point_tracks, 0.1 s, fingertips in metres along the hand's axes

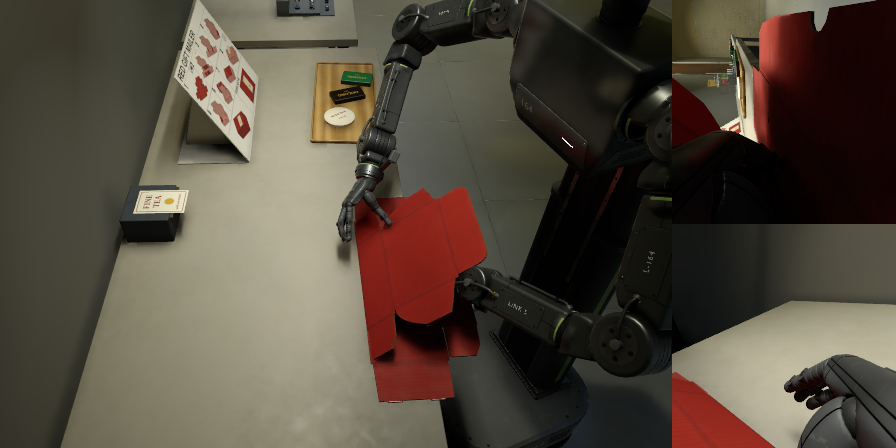R 70 13 1256, 33 94 -3, -90 31 -31, 81, tips 16 -12 102, 18 89 104, 3 90 105, -11 90 102, -24 88 86. L 152 131 1237, -73 47 50, 3 75 -66, 81, tips 12 10 103, 18 -87 105, 3 -90 106, -11 -90 102, -24 -88 86. Base. Camera 991, 1 -70 -72
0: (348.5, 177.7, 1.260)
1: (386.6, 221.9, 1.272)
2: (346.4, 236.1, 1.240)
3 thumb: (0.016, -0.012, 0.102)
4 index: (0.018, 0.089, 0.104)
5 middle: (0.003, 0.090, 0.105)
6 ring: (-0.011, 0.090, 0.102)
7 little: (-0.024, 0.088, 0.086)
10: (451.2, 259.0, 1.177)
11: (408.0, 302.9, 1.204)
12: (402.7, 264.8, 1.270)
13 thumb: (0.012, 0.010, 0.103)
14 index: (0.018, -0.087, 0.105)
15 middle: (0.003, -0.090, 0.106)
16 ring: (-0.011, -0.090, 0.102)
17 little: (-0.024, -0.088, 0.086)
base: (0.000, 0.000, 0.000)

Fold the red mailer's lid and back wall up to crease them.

0: (333.6, 171.1, 1.259)
1: (372.5, 215.2, 1.265)
2: (332.2, 228.5, 1.229)
3 thumb: (0.014, -0.009, 0.103)
5 middle: (0.003, 0.089, 0.105)
10: (450.4, 261.3, 1.180)
11: (407.4, 303.3, 1.210)
12: (402.5, 268.9, 1.270)
13 thumb: (0.024, -0.002, 0.107)
14 index: (0.021, -0.075, 0.108)
15 middle: (0.003, -0.089, 0.106)
